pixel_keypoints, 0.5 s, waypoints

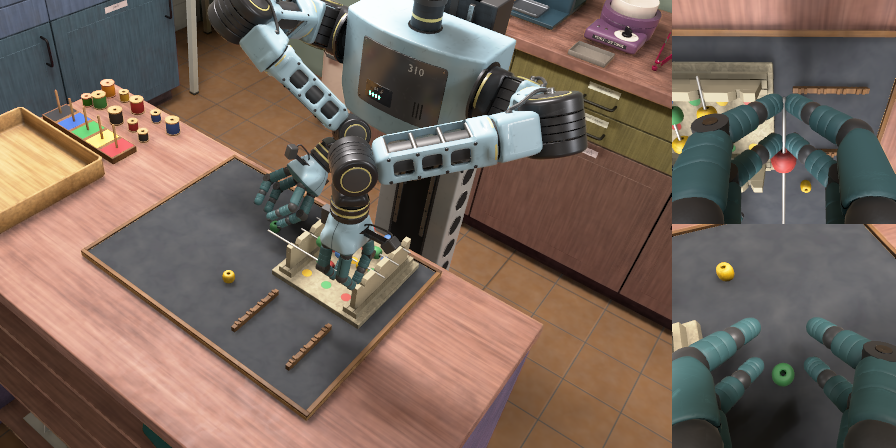R -128 -26 1333, -72 70 6, -53 -60 60, 34, tips 19 -25 131, 19 25 131, -19 25 131, -19 -25 131. L 15 84 1113, -4 76 65, -61 50 -62, 0, tips 19 8 131, 19 -8 131, -19 -8 130, -19 8 131. Base. Camera 949, 8 -74 -67

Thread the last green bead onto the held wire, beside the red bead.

R482422494440490502432467501t500500500i500499500m500499500r500501500 L512492500t500495498i500507497m500504499r500494498
